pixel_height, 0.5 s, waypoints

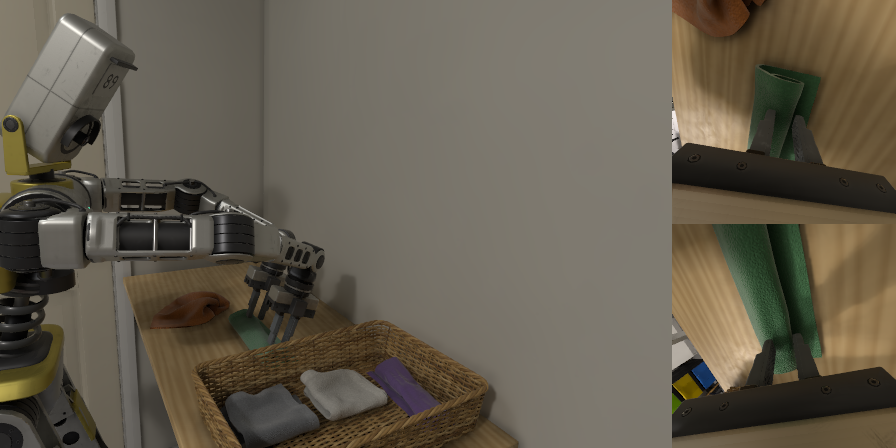R -116 490 972, -31 94 -17, 83 35 44, 24. L -196 491 1121, -31 94 -16, 82 35 45, 24. Base. Camera 532, 1 21 98, 100 -4 0

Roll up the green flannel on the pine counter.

R274332063515500474512 L252306062514500473512 B500500500
